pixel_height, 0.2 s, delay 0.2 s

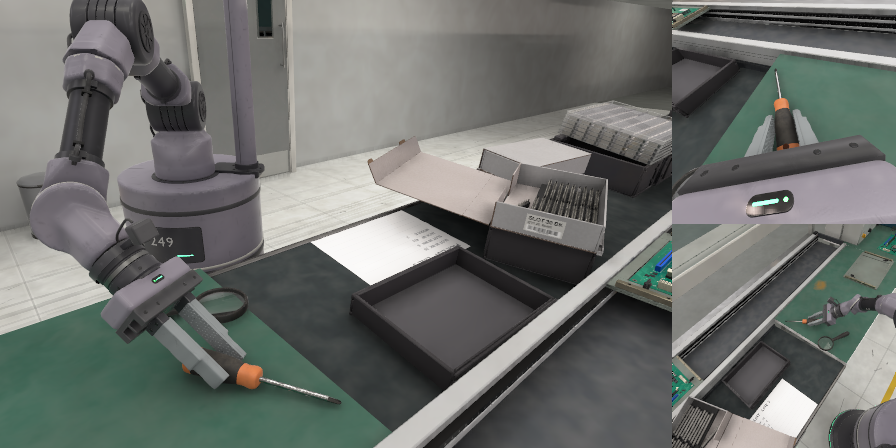R -132 373 424, 72 64 -27, -30 -7 -95, 32. Camera 436, 0 40 92, 100 -1 0

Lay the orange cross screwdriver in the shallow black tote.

R222340096500500500468
